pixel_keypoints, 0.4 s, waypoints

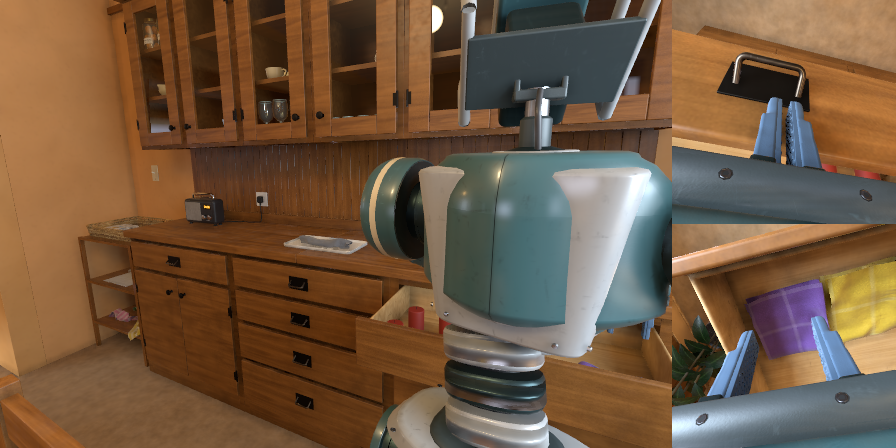R 637 230 801, 3 98 20, -87 -7 49, 50. L 356 317 865, 19 87 45, -87 -7 49, 6. Base. Camera 599, -3 -98 -20

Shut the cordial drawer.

R795578501809660500769651500 L650639509642692512657697509 B500500500
